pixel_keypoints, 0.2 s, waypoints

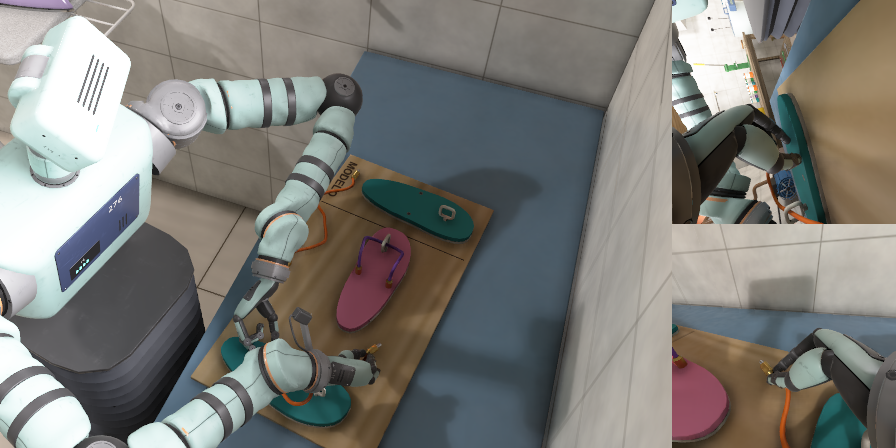R 53 223 1148, 31 -7 95, 90 35 -26, 0, tips 14 28 106, 14 43 106, 5 37 58. L -120 208 1162, 35 93 8, 88 -36 31, 9, tips 12 -23 105, 13 -54 105, 5 -36 63. Base. Camera 1874, 3 -63 -78

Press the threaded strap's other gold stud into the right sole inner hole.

R515724495522689498534694500t499514496i502489496m500500499 L403584500435677500422686501t501500500i500500500m500500500
